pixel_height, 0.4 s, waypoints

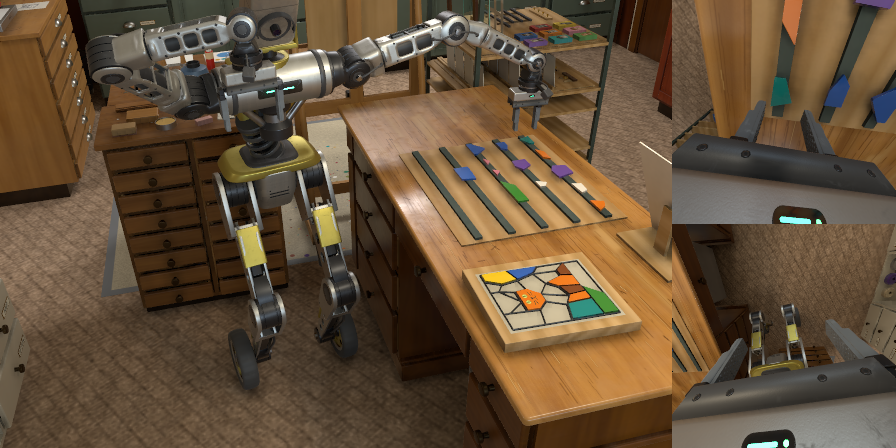R -209 579 1347, 0 100 0, -92 0 -38, 110. L 542 868 1878, 0 100 1, -99 0 -14, 50. Base. Camera 931, -3 54 84, 100 5 0

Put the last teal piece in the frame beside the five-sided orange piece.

R253119352 L524135029500495500500 B500500500
